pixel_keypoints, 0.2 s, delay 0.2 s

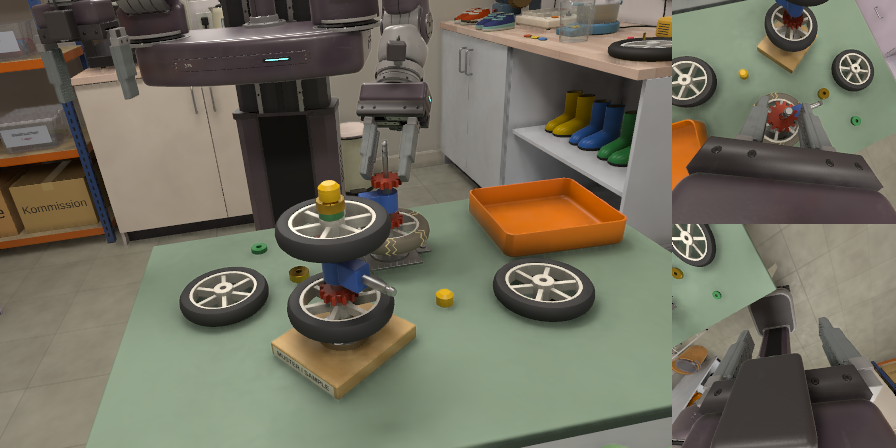R -354 -197 756, 9 89 45, -99 2 16, 94. L 68 -75 706, -16 97 -20, -93 -8 35, 43. Camera 394, -9 -89 -45

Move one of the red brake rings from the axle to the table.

R237171500298298500228304500 L559287492537405484558406500
